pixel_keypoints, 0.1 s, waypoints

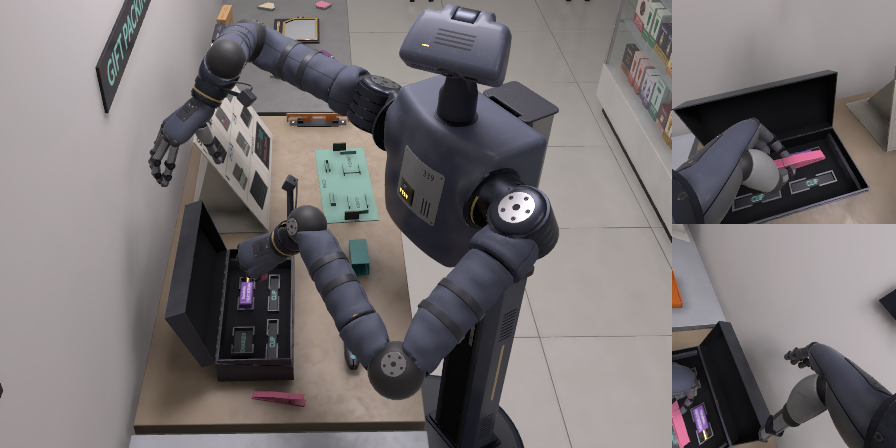R -278 -105 1502, -1 77 64, -80 38 -46, 96, tips 15 -12 123, 21 106 124, 4 106 125, -13 107 122, -28 104 102. L -152 79 1596, 3 38 92, 99 -16 3, 2, tips 16 -35 124, 16 -58 125, 7 -45 63, -10 -43 56, -22 -42 51. Base. Camera 2112, 1 -77 -64

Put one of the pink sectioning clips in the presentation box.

R348337500t500500500 L430565552441588549434589550t502483494i503516493m500500501r500500500l500500500 B500500500
